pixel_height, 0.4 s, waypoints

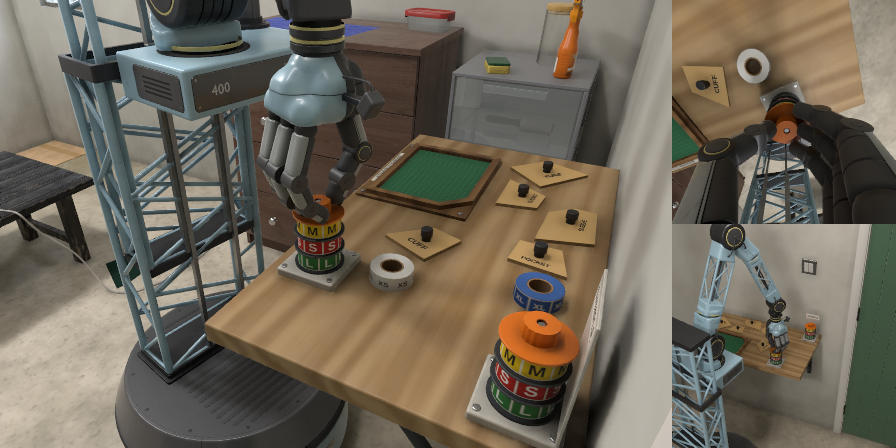R -20 286 559, 0 100 1, -82 0 -57, 26, tips 0 -22 176, 30 20 177, 0 27 178, -30 19 177. Camera 400, 0 51 86, 100 0 0

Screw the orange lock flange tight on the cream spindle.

R320193114500576501485t500502499i500501500m500494498r500500500
